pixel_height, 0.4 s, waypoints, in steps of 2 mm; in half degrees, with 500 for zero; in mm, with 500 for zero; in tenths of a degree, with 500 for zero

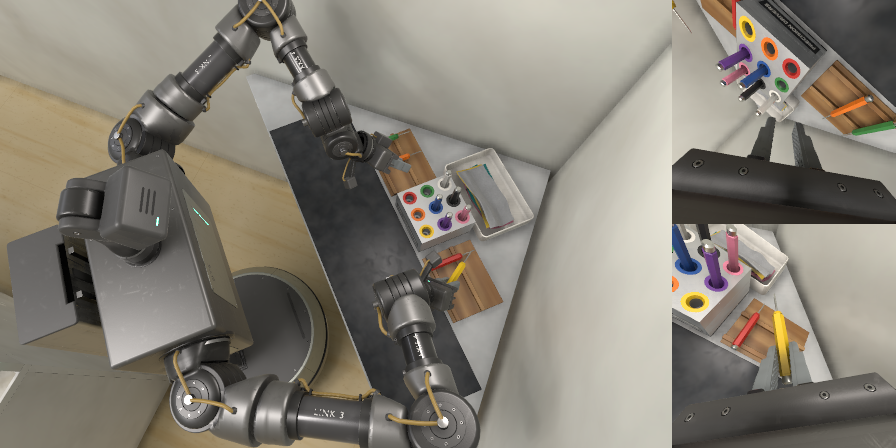R 205 1021 233, 64 70 30, 74 -48 -47, 16. L 105 978 522, 71 71 5, -50 45 74, 25. Base. Camera 1969, -5 93 35, 100 6 0

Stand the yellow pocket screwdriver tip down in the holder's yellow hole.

R447281486471460486494 L388149495468460497500 B500500500
